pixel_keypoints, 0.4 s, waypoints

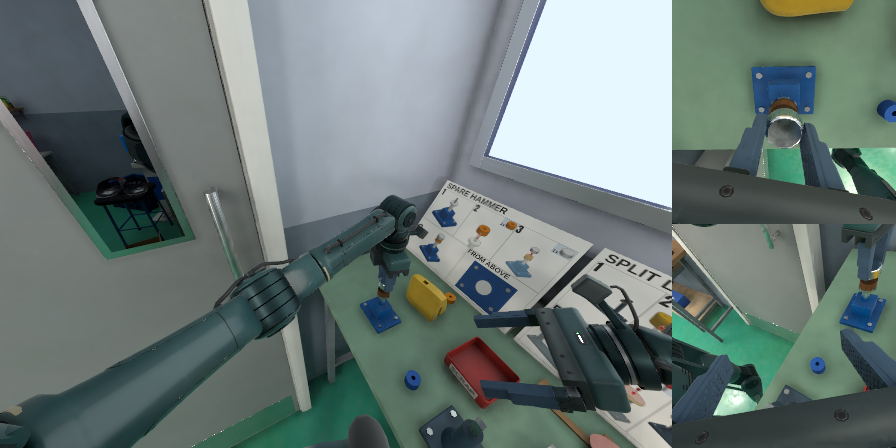R 230 193 341, -78 29 56, 42 -42 81, 105. L 129 149 584, 1 83 56, 19 55 -81, 32. Base. Camera 590, 0 -83 -55

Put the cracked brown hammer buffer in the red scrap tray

R690634657603660763615622597 L551489434550553472545534455 B500500500
